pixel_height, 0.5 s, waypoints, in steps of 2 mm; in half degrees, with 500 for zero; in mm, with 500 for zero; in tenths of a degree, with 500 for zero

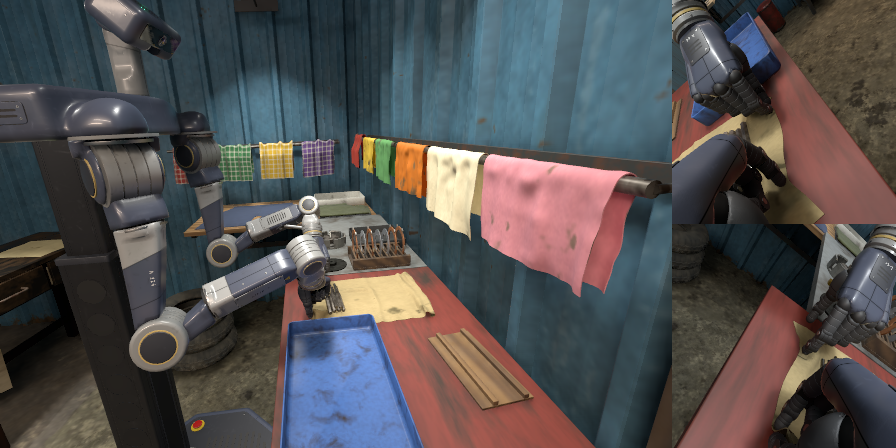R -89 459 731, 1 100 1, 0 -1 100, 0, tips 16 41 121, 17 58 122, 6 43 68, -10 40 60, -21 39 55. L -94 456 893, 1 100 -1, -15 1 99, 40, tips 15 -8 124, 15 -83 125, 7 -43 74, -10 -41 66, -21 -39 59. Base. Camera 1290, -1 29 96, 100 5 0

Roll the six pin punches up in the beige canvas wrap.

R310312415500500500504t499494503i499507503m500500500r500502500l500501500 L312283415500500500479t500490500i500506500m500500500r500500500l500500500 B500500500
